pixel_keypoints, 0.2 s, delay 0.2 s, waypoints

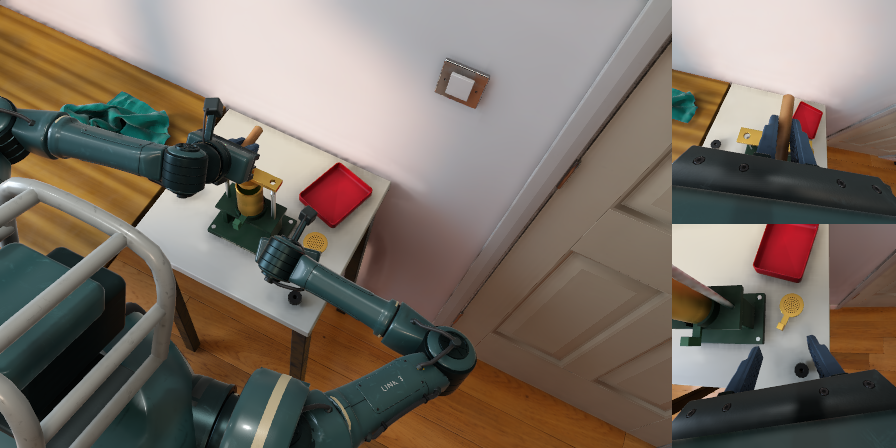R -83 63 1144, 3 4 100, 97 24 -4, 63. L -161 -138 1032, 29 -28 92, 90 42 -16, 17. Base. Camera 1138, 9 -49 -87

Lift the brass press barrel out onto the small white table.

R448544492438521492478536491 L378401498415387500404380498 B500500500
